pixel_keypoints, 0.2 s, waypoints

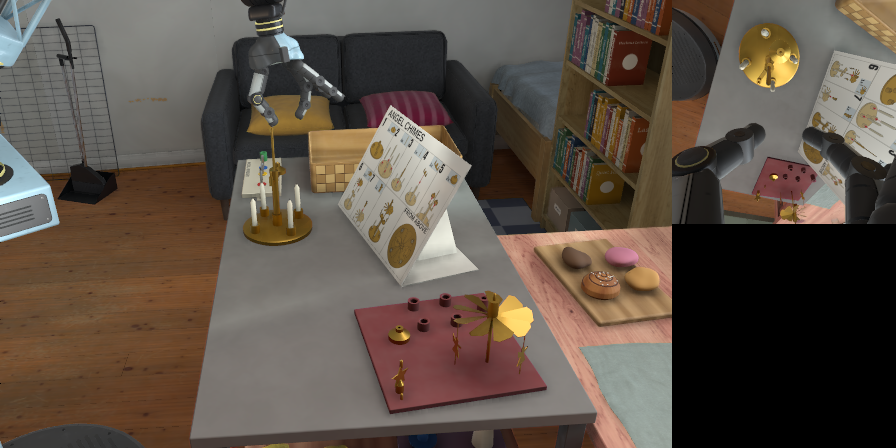R -114 -252 1486, 15 91 39, 88 -31 37, 42, tips 0 -34 176, 30 125 157, 0 32 178, -30 125 157. Camera 798, -2 -88 -48

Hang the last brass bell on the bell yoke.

R457306455453392458478378465t500500500i500500500m500500500r500500500
